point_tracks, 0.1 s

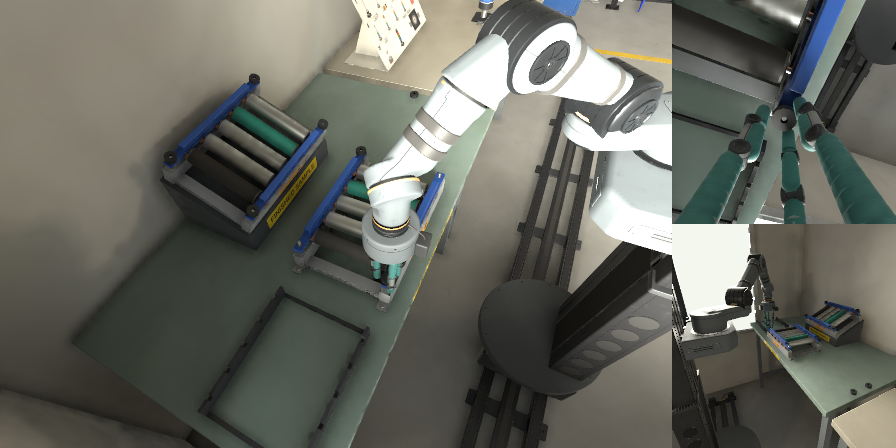R 112 114 786, 9 59 80, 81 -51 28, 34. Base. Camera 799, -10 -59 -80
0: (388.6, 245.9, 0.690)
1: (377.4, 283.1, 0.779)
2: (396.9, 269.1, 0.794)
base: (0.000, 0.000, 0.000)

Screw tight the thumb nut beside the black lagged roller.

0: (388.6, 245.8, 0.690)
1: (383.2, 283.6, 0.776)
2: (391.0, 268.6, 0.796)
